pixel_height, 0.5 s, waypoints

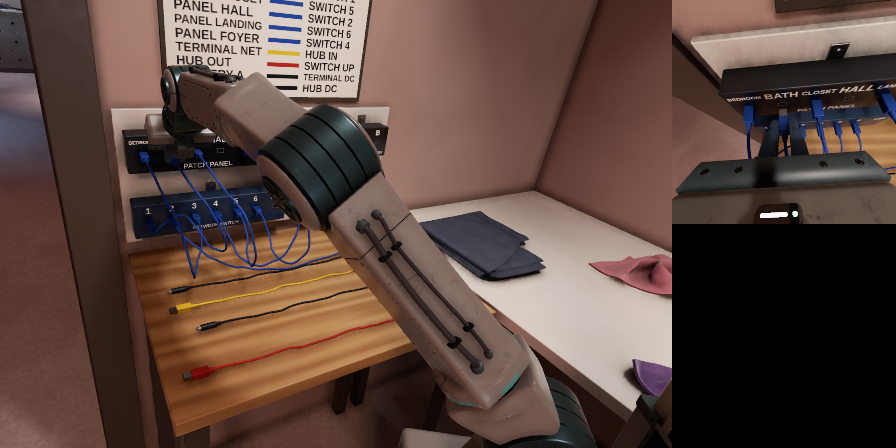R -286 295 813, -35 71 61, 87 0 50, 14. Base. Camera 555, 5 45 89, 99 -11 0

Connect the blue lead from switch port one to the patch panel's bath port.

R172152260500500500487 B500500500
